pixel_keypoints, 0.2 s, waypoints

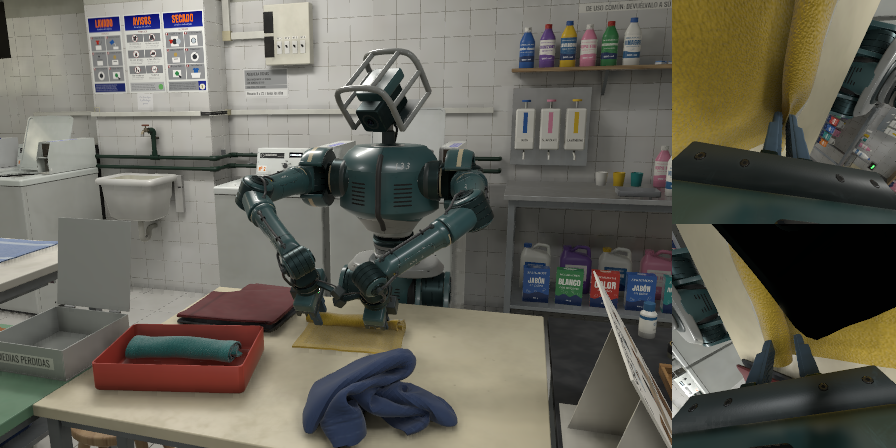R -40 225 1463, 21 67 72, -24 74 -62, 28. L 118 240 1438, 22 58 79, 21 -81 54, 7. Base. Camera 1397, -2 -98 -22

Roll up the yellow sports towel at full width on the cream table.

R472582500486619497480641494 L539611500548640499546650502 B500500500
